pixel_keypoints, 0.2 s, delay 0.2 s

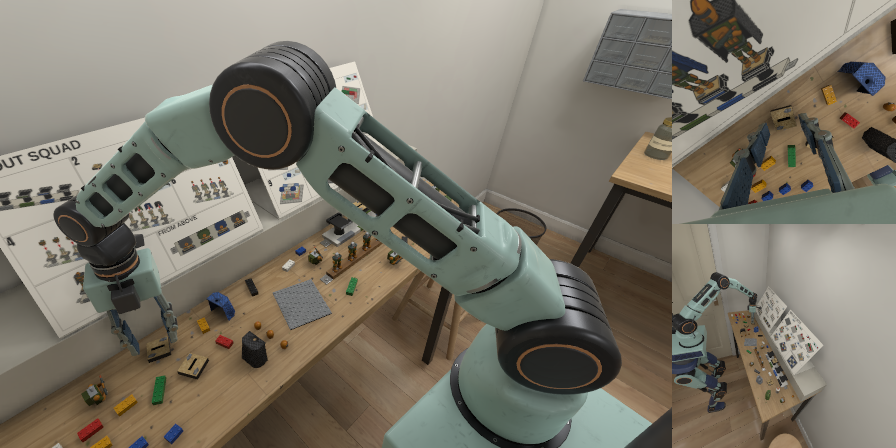R -342 210 679, -1 80 60, 90 -25 35, 54. Base. Camera 635, 1 -79 -61

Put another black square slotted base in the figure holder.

R299609525299684523340662522
